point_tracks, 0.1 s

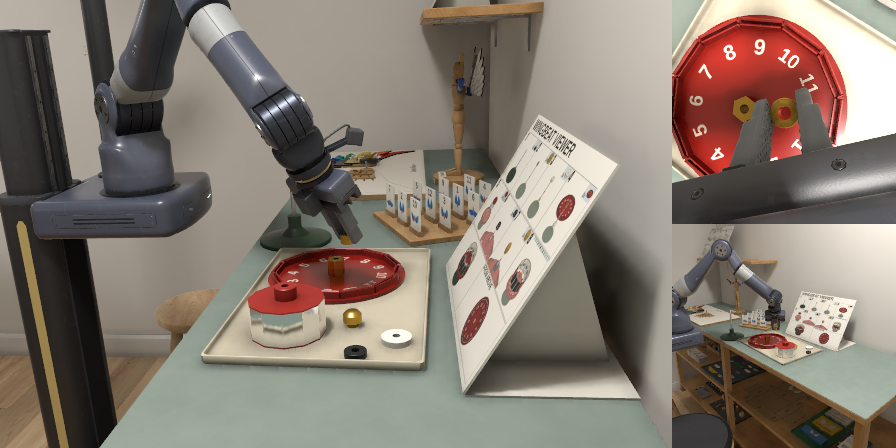R 19 14 1026, 42 72 55, 65 18 -74, 23. Base. Camera 398, -5 -96 -28
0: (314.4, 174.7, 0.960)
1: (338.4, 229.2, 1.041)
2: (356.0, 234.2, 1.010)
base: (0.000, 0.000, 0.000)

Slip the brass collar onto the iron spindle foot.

0: (304.1, 158.4, 0.995)
1: (330.2, 212.8, 1.072)
2: (338.6, 214.6, 1.058)
